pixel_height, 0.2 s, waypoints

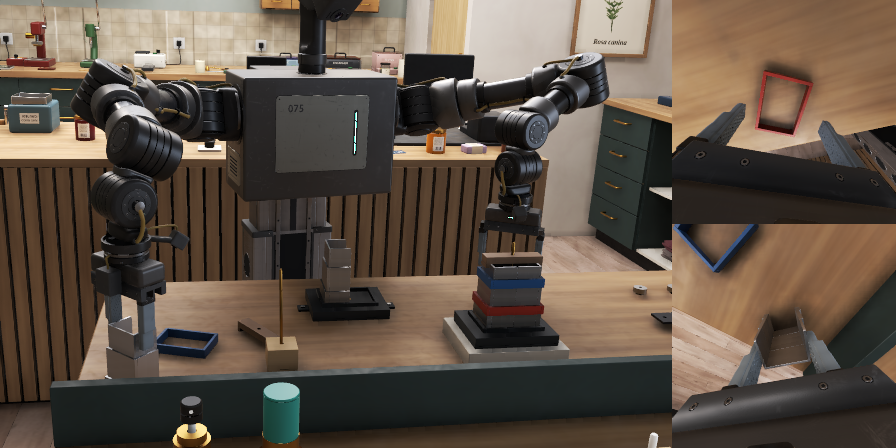R -288 495 1036, 0 100 0, 81 0 -59, 58. L 386 533 1527, 0 100 0, -94 0 33, 102. Base. Camera 596, 1 29 96, 100 -4 0

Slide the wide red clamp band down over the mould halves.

R130328110500500500490 L507262063 B500500500
